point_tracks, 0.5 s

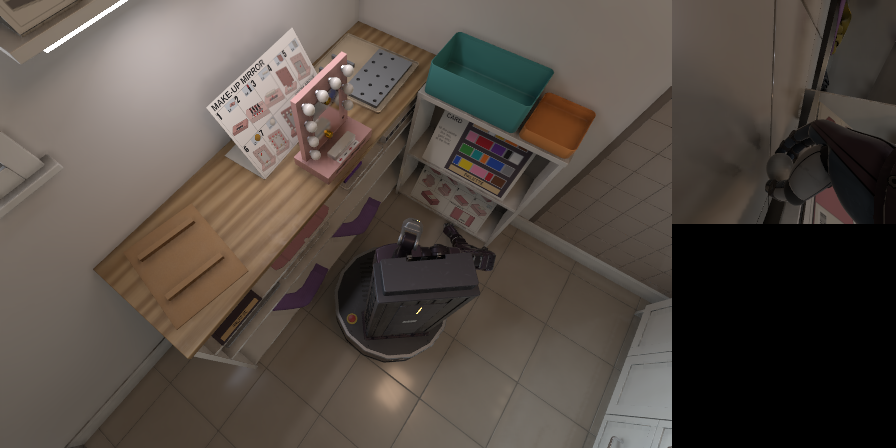R 654 22 1948, 50 -36 79, -81 -52 28, 27, tips 13 19 104, 20 59 106, 5 58 105, -9 35 48, -18 35 43. Base. Camera 1817, -4 -43 -90
0: (445.4, 235.2, 1.854)
1: (454.5, 229.1, 1.942)
2: (446.9, 224.7, 1.955)
3: (0.013, 0.019, 0.104)
4: (0.020, 0.059, 0.106)
5: (0.005, 0.058, 0.105)
6: (-0.009, 0.035, 0.048)
7: (-0.018, 0.035, 0.043)
base: (0.000, 0.000, 0.000)

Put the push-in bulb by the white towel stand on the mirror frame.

0: (444.2, 236.9, 1.827)
1: (452.3, 230.0, 1.917)
2: (447.0, 226.9, 1.926)
3: (0.014, 0.029, 0.102)
4: (0.020, 0.053, 0.104)
5: (0.005, 0.053, 0.103)
